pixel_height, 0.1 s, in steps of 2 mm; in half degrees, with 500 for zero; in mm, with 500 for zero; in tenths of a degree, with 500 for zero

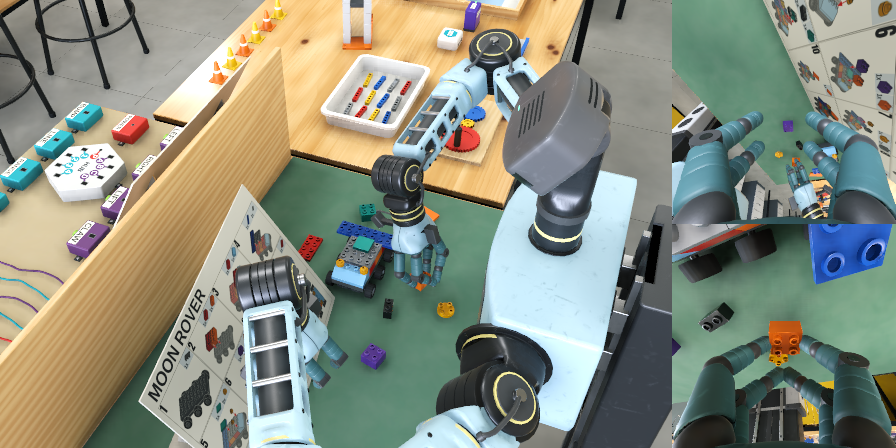R 138 1022 881, 26 94 -21, 64 0 77, 25, tips 19 -19 131, 19 22 132, -19 4 127, -19 -6 127. L -61 879 606, 17 97 20, -75 -1 67, 43, tips 19 30 131, 19 -29 131, -19 -30 131, -19 30 131. Base. Camera 1973, -2 71 71, 100 3 0

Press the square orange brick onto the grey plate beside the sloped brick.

R409263492500536500485t500525489i500460478m500478486r500521487 L310358547500500500501t500500500i500500500m500501500r500500500 B500500500
